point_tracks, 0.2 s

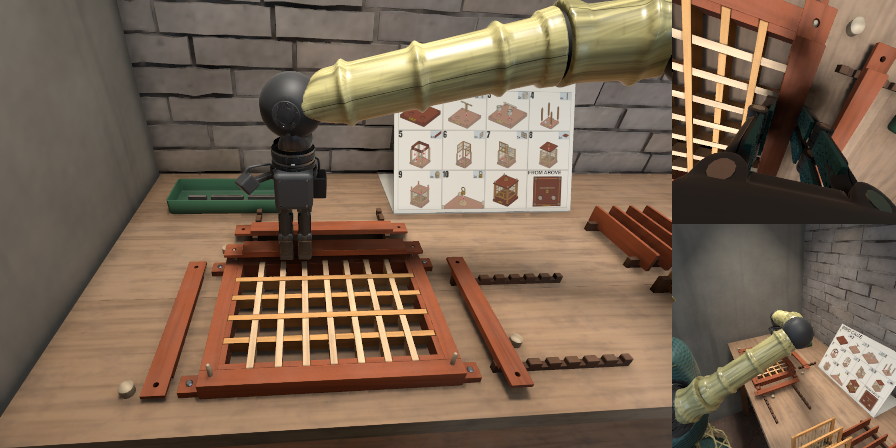R -68 30 634, -4 82 57, -8 -57 82, 29. Camera 450, 4 -82 -57
0: (293.1, 178.0, 0.565)
1: (294.7, 250.0, 0.613)
2: (294.9, 232.3, 0.654)

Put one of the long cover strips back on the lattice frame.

0: (293.3, 183.1, 0.571)
1: (295.0, 248.5, 0.631)
2: (295.1, 241.0, 0.648)
